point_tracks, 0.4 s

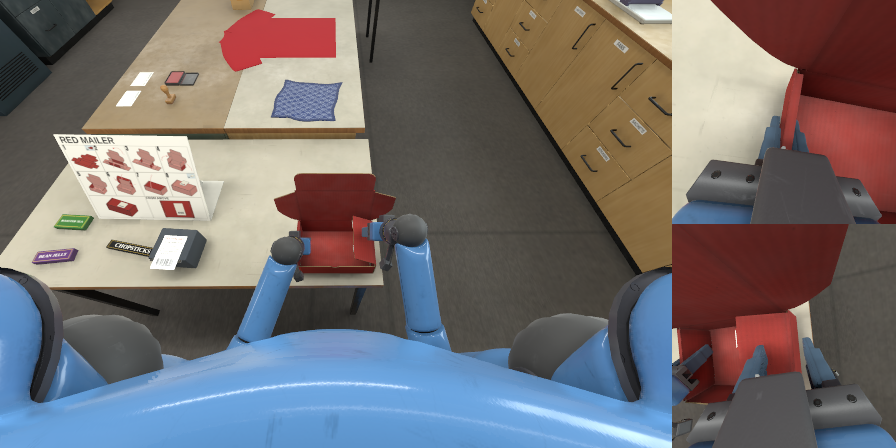R 119 27 759, -20 5 98, 98 3 20, 52. L -125 65 836, 0 -2 100, 100 0 0, 13. Base. Head 0 60. Camera 1583, 0 -50 -87
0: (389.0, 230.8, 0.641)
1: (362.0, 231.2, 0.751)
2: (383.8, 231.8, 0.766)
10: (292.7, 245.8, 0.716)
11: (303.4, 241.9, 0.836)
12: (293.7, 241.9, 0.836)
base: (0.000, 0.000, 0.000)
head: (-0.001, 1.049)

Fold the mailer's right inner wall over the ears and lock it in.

0: (373.6, 240.7, 0.684)
1: (356.0, 237.8, 0.802)
2: (376.7, 238.1, 0.805)
10: (293.3, 247.7, 0.722)
11: (302.7, 242.7, 0.841)
12: (295.7, 242.7, 0.841)
